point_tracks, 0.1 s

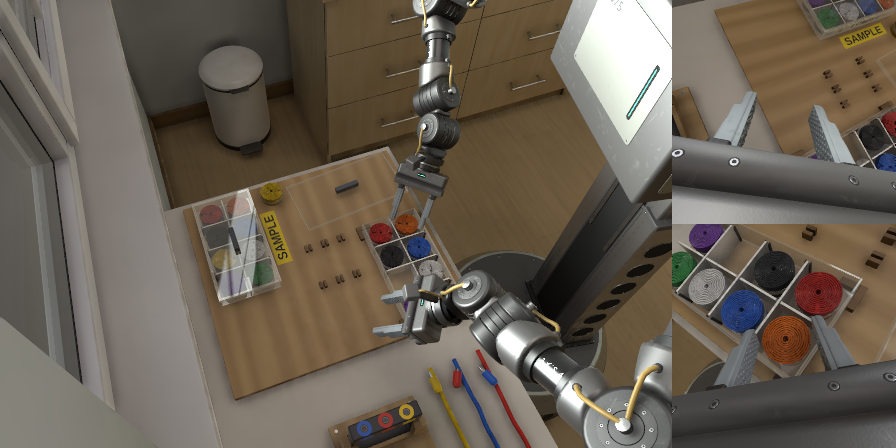R 165 -13 1293, -30 93 23, -91 -35 23, 57. L 90 168 1033, -68 23 70, 27 -80 53, 56. Base. Camera 1852, 0 -55 -83
0: (424.1, 168.1, 1.265)
1: (422.5, 223.4, 1.284)
2: (391.1, 211.8, 1.302)
10: (436.7, 306.0, 0.949)
11: (388.7, 296.1, 1.053)
12: (379.4, 333.1, 1.013)
base: (0.000, 0.000, 0.000)

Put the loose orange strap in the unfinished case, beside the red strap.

0: (424.2, 168.7, 1.267)
1: (424.6, 224.7, 1.284)
2: (389.4, 211.7, 1.304)
10: (436.7, 306.1, 0.949)
11: (388.7, 296.2, 1.053)
12: (379.3, 333.3, 1.013)
